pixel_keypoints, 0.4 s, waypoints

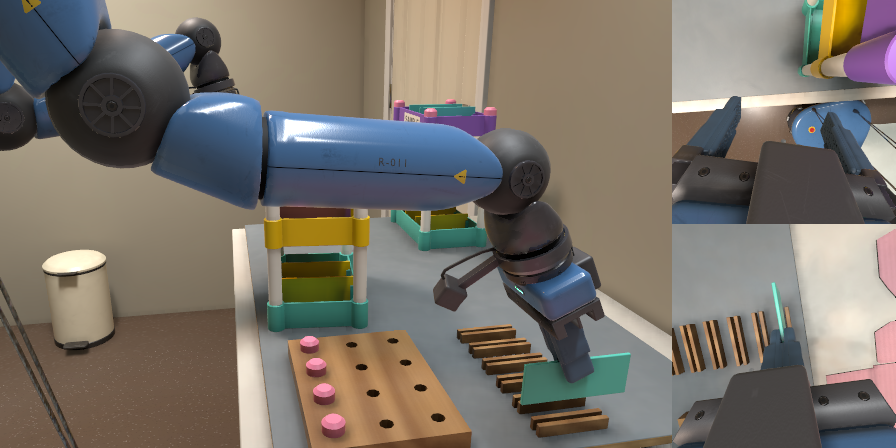R 241 142 575, 42 84 35, 19 29 -94, 3. L -163 -97 996, 29 92 26, -6 29 -95, 94. Base. Camera 394, 0 -96 -29

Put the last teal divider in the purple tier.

R687333479718493476728501483 L384317500 B500500500
